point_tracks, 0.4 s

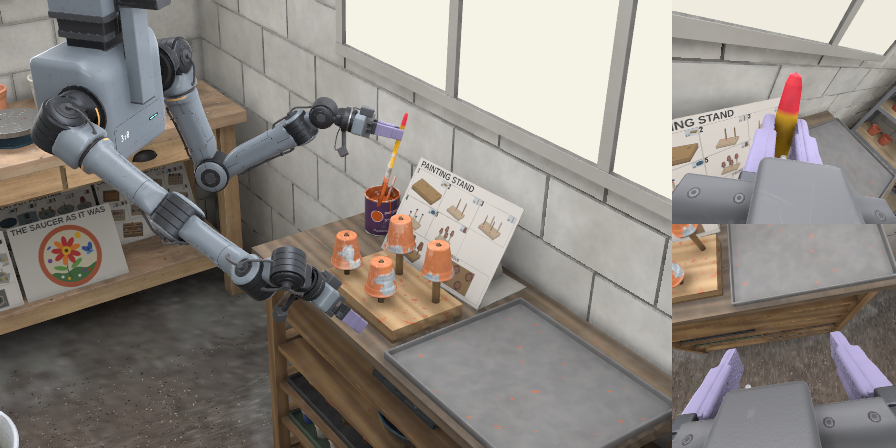R 21 189 1988, 55 50 67, 55 40 -74, 94. L 167 -242 2509, 96 26 -3, -12 31 -95, 20. Base. Camera 2300, -1 -88 -48
0: (312.6, 287.1, 1.907)
1: (330.1, 300.3, 2.030)
2: (360.1, 325.6, 1.946)
10: (354.2, 120.5, 2.513)
11: (397.3, 133.9, 2.490)
12: (398.1, 130.7, 2.528)
base: (0.000, 0.000, 0.000)

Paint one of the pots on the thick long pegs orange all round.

0: (312.7, 286.9, 1.907)
1: (330.2, 300.1, 2.030)
2: (360.1, 325.4, 1.946)
10: (366.5, 132.1, 2.430)
11: (411.3, 144.8, 2.411)
12: (411.9, 143.2, 2.430)
